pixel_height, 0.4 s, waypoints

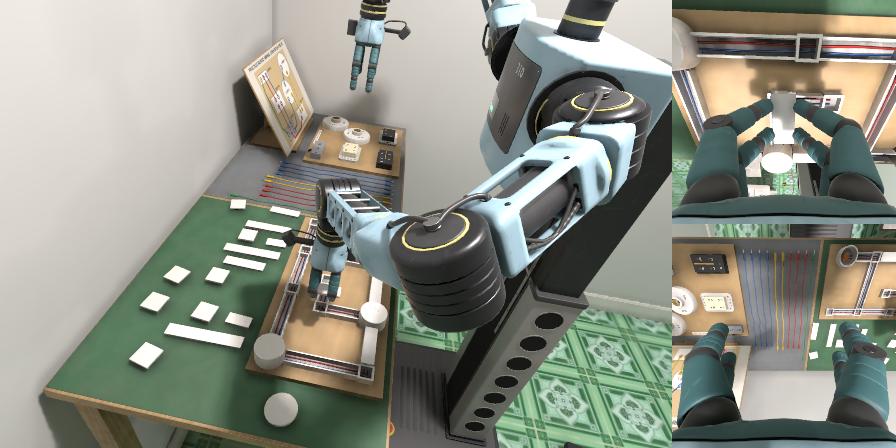R 100 297 977, 0 100 0, -15 0 -99, 112, tips 19 -66 131, 19 66 131, -19 66 131, -19 -66 131. L 38 582 533, -2 100 0, 15 0 99, 18, tips 18 17 130, 19 -18 131, -19 -18 131, -19 17 130. Base. Camera 658, 6 62 79, 99 -10 0

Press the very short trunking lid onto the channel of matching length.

R363076361 L344299063499502498486t500480491i500532482m500531483r500470484 B500500500
